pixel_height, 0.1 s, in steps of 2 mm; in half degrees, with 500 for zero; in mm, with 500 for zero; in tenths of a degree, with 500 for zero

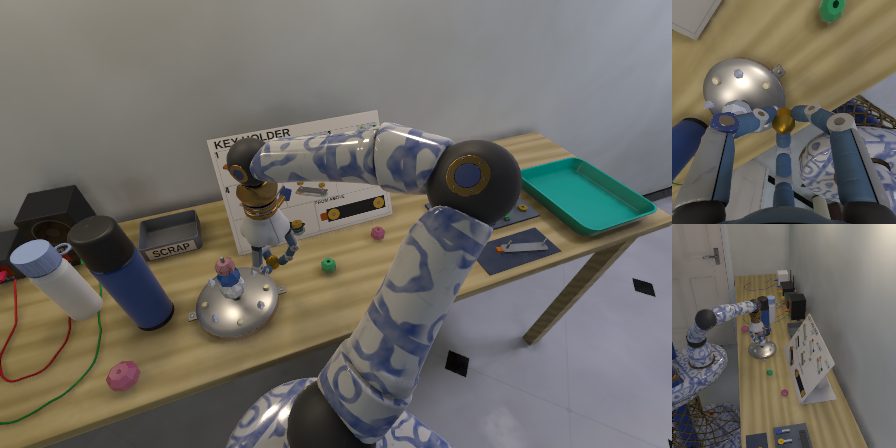R -135 542 437, -1 100 2, 65 2 -76, 21, tips 0 -18 146, 16 9 146, -17 9 146. Base. Camera 1563, 0 70 71, 100 0 0

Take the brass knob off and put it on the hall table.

R287268496499518499485t500510495i491494496m509493495 B500500500
